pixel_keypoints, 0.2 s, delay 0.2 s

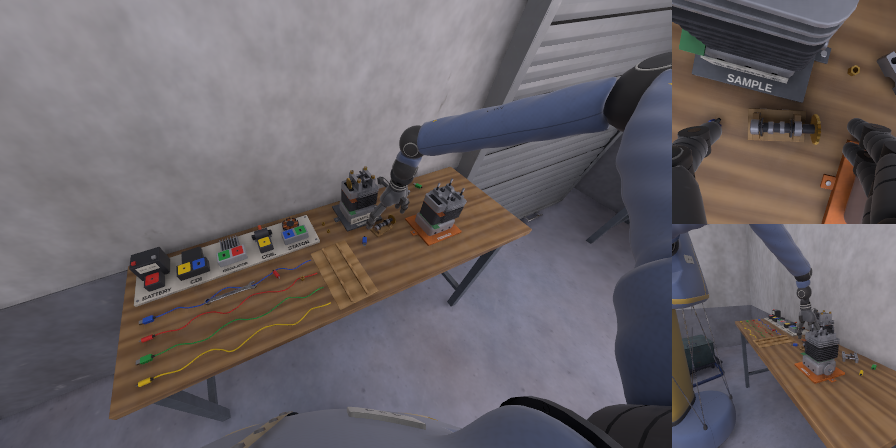R 200 -32 1008, -7 55 83, 82 -45 36, 142, tips 0 -83 177, 15 82 178, -15 82 178. Base. Head -4 47. Camera 800, 0 -67 -74

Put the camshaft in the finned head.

R556460507536500512561478502t500513500i500487500m500487500 B500500500 E501500
